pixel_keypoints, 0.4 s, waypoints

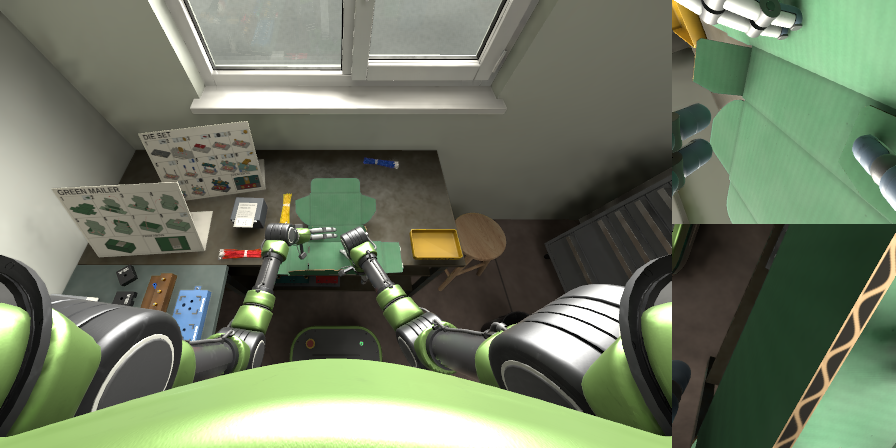R 74 172 992, -10 27 96, -53 -83 18, 126, tips 0 -68 147, 12 80 144, -12 80 144. L -43 42 971, 78 -1 62, -61 16 77, 86, tips 0 51 146, 12 -52 147, -12 -51 146. Base. Head 0 62. Camera 1700, 0 -47 -88

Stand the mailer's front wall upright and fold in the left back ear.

R522556509526585505508543508t500499499i500493504m500493503 L453519473473519481489514469t500502499i500499499m500500500 B500500500
